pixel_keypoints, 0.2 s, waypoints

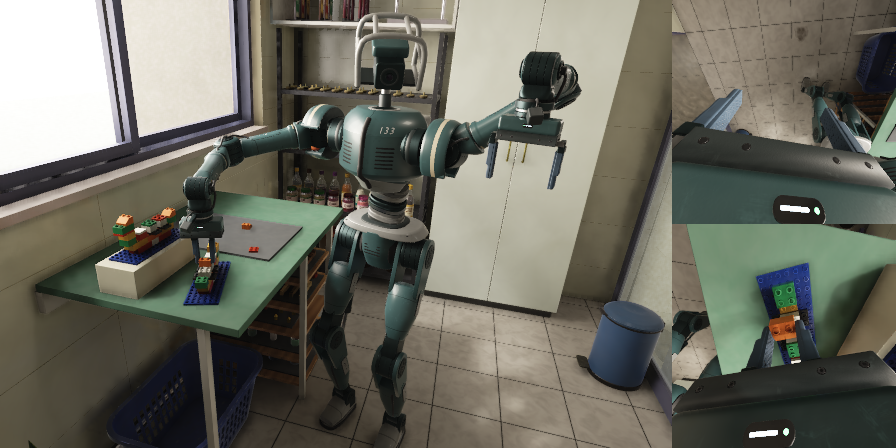R -371 98 1236, -2 92 39, -100 2 -9, 30. L 376 -96 891, -4 93 37, -83 -24 51, 110. Base. Camera 679, 4 -93 -37

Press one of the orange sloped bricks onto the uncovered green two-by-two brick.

R359505479370563479357564480 L693340500 B500500500
